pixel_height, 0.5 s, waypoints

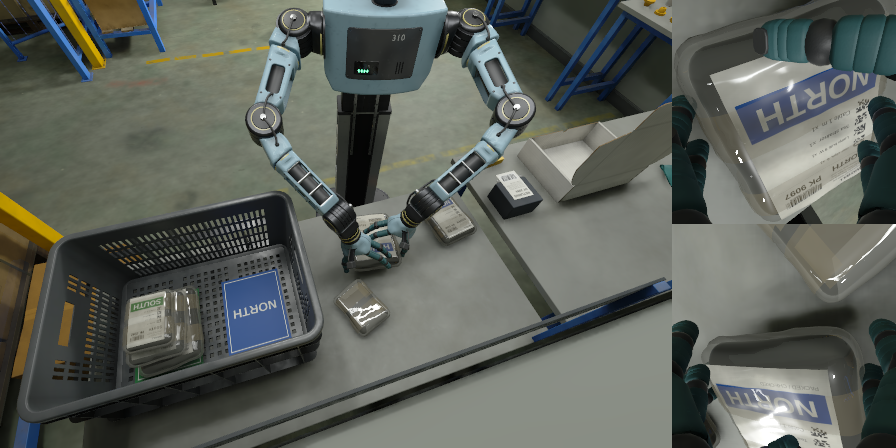R 109 875 417, 40 90 -15, -91 42 7, 112, tips 19 -67 130, 19 67 130, -19 67 130, -19 -67 131. L 170 882 491, -38 92 -4, -91 -37 16, 112, tips 18 66 131, 19 -68 130, -19 -67 131, -19 66 131. Base. Camera 966, 1 84 54, 100 -2 0

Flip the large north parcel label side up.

R365262058510502506500t500490494i500510494m500491502r500490493 L381241057507501497500t500511493i500510501m500490494r500511494 B500500500
